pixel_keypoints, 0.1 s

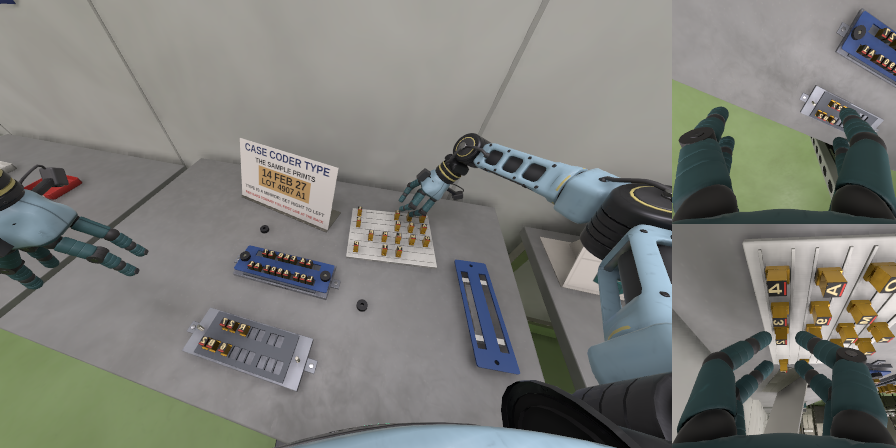R 219 -55 683, -48 53 70, -16 73 -67, 24, tips 19 -20 131, 19 20 131, -19 20 131, -19 -20 131. L -390 65 352, 0 67 74, 99 -12 11, 112, tips 19 66 131, 19 -66 131, -19 -66 131, -19 66 131. Base. Camera 540, 0 -67 -74

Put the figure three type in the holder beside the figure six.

R601437517570467516570481517t500500500i500500500m500499500r500501500 L170479499 B500500500
